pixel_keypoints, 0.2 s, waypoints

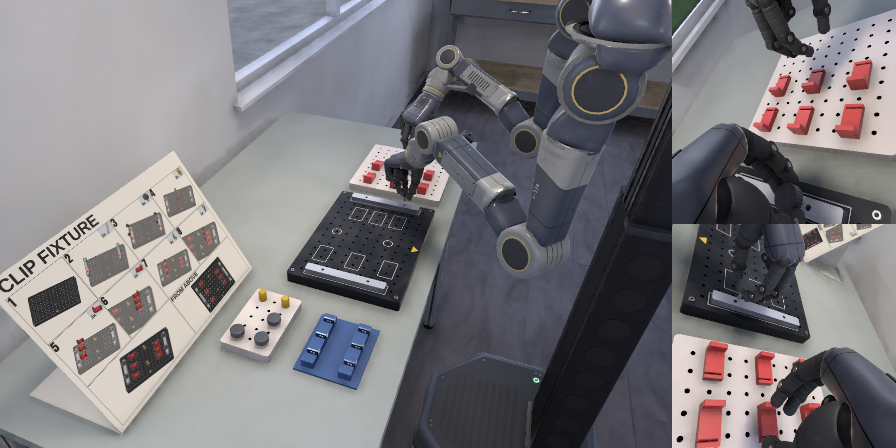R 224 -214 1360, -1 81 59, -77 37 -52, 25, tips 15 27 124, 24 66 125, 7 67 125, -10 40 66, -22 39 60. L 171 -81 1217, -1 80 60, 38 56 -74, 18, tips 15 -30 124, 24 -62 125, 6 -63 125, -10 -43 56, -22 -42 51. Base. Camera 709, 1 -81 -59

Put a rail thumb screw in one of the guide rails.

R585321499586378501573387498t500500500i500500501m500499500r500500500l500500500 L575389501571456506566450497t502479493i498510496m500511496r500500500l501501501 B500500500
